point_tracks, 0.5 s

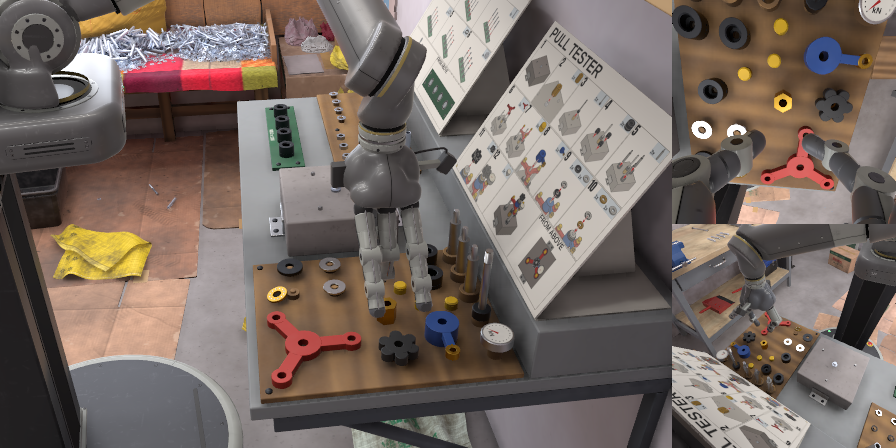R 57 45 1018, -1 84 54, 19 54 -82, 36, tips 0 -31 176, 30 125 157, 0 29 178, -30 125 157. Camera 716, 0 -84 -55
0: (379.0, 180.4, 0.953)
1: (371.0, 243.8, 1.041)
2: (380.6, 266.9, 0.995)
3: (0.000, -0.031, 0.176)
4: (0.030, 0.125, 0.157)
5: (0.000, 0.029, 0.178)
6: (-0.030, 0.125, 0.157)

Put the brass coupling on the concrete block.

0: (379.0, 185.8, 0.958)
1: (370.9, 248.4, 1.047)
2: (381.6, 271.4, 1.001)
